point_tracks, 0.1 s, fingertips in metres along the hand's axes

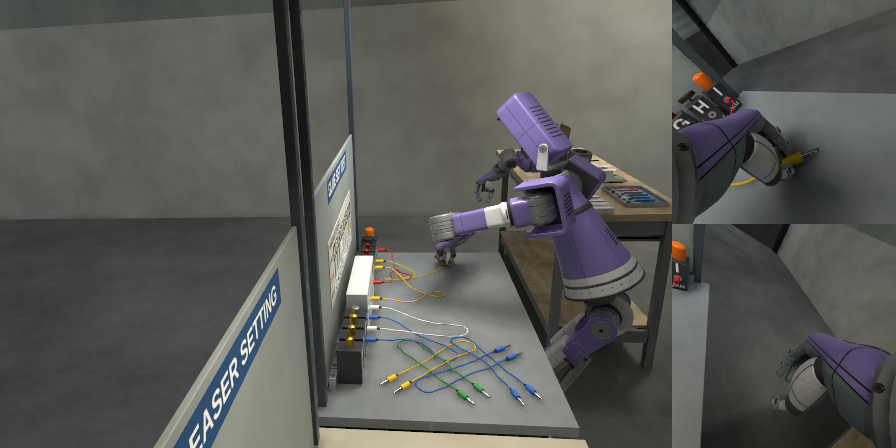R 672 -112 2342, 5 95 32, -67 -20 71, 26, tips 15 26 124, 24 67 125, 6 67 125, -10 40 66. L 471 169 2196, 9 93 35, 74 18 -65, 9, tips 15 -35 124, 24 -59 125, 6 -59 125, -10 -40 60. Base. Camera 899, -5 -95 -32
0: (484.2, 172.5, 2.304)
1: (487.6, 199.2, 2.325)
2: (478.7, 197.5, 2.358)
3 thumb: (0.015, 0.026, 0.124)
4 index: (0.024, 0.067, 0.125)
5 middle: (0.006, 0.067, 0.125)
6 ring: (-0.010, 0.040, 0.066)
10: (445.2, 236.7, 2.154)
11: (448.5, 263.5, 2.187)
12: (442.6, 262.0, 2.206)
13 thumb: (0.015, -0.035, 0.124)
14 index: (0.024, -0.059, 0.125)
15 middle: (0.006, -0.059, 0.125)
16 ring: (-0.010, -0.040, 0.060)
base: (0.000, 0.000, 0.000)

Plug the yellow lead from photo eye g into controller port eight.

0: (484.2, 172.4, 2.304)
1: (487.6, 199.2, 2.325)
2: (478.7, 197.5, 2.358)
10: (445.1, 232.3, 2.148)
11: (447.5, 259.0, 2.184)
12: (443.4, 257.9, 2.197)
13 thumb: (0.017, -0.049, 0.120)
14 index: (0.023, -0.052, 0.123)
15 middle: (0.006, -0.053, 0.123)
16 ring: (-0.010, -0.041, 0.058)
